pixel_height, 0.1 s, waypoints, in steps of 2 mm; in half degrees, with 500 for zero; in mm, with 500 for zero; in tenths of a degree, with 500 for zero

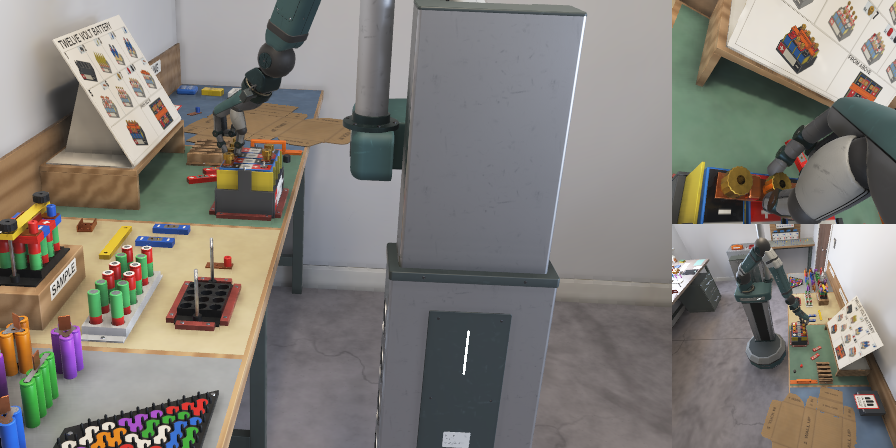R -211 479 1606, 0 100 0, -82 0 57, 4, tips 10 32 124, 20 58 124, 6 44 70. Base. Camera 1431, 1 37 93, 100 -4 0

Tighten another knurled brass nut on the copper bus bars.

R230147477500500500496t507514495i497490496m500500500 B500500499
